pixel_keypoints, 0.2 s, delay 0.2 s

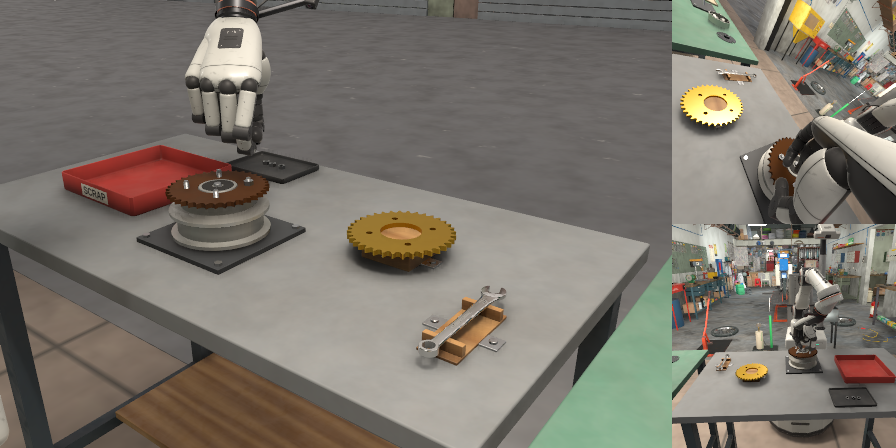R -129 -113 1011, 3 90 44, -8 44 -89, 10, tips 25 45 154, 25 89 157, 9 62 105, -14 57 94, -30 55 85. Base. Camera 409, -1 -92 -39

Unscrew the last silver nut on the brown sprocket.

R405283476421401469402408474t500500500i500500500m500500500r500500499l501500500 B500500500
